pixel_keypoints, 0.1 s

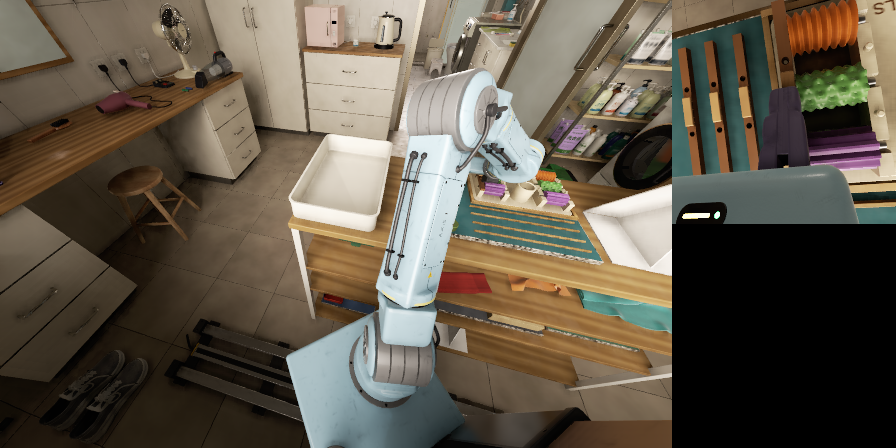R 463 -170 711, 20 -12 97, 97 20 -17, 0. Base. Camera 493, 0 -66 -75

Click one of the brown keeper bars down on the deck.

R662413506638420506648422504 B500500500
